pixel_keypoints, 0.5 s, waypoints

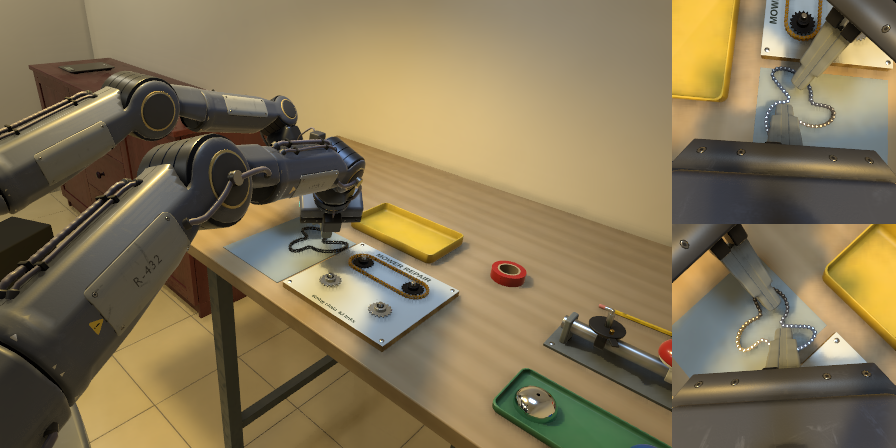R -19 14 980, -9 48 87, 99 -2 12, 0. L -40 -12 1023, 37 93 4, -70 31 -65, 0. Camera 510, 4 -89 -46

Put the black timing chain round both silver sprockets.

R496482517486527516496527516 L459428515
